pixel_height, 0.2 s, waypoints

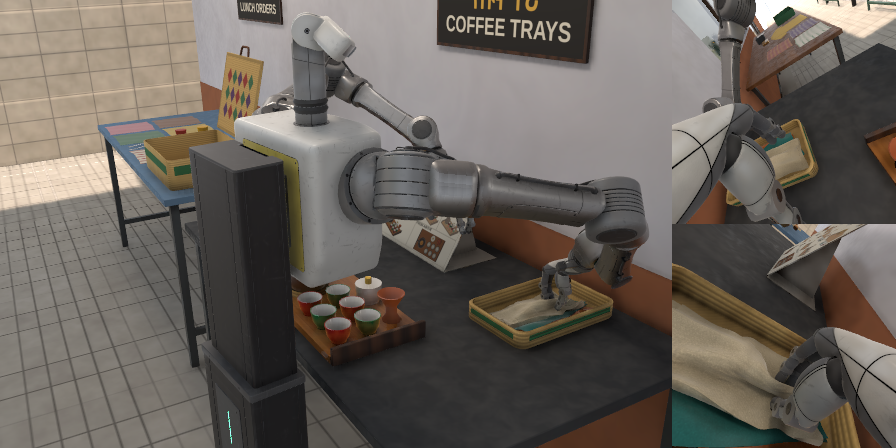R 518 804 1487, 0 100 2, -30 -2 95, 19, tips 16 37 132, 24 72 135, 7 72 134, -11 43 65. L 251 594 1538, -3 100 -3, -60 1 80, 104, tips 9 10 133, 26 -112 135, 7 -113 135, -11 -43 72. Base. Camera 828, -1 36 93, 100 4 0

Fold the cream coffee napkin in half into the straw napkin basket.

R554303021500500500506t500499500i500507501m500506501r500500500 L446221233500500500500t500499500m500500500r500500500 B500500500
